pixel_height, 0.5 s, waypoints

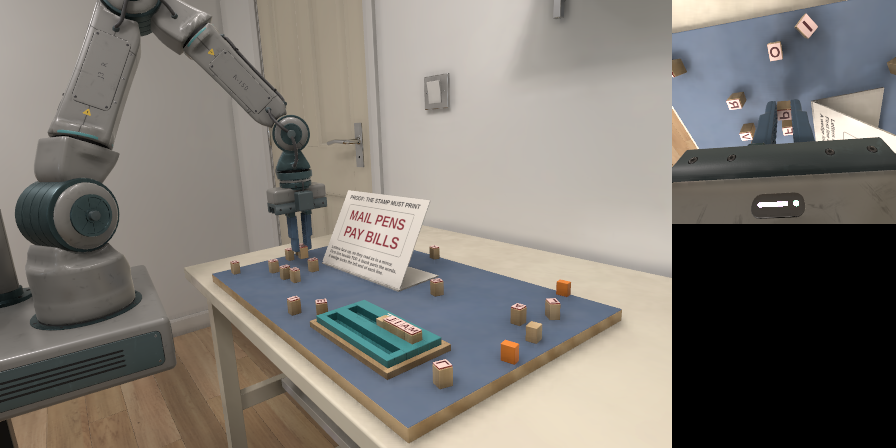R -88 234 872, 0 100 1, 87 -1 49, 16. Base. Camera 299, -2 22 98, 100 7 0

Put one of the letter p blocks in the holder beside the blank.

R314237098500498500484 B500500500
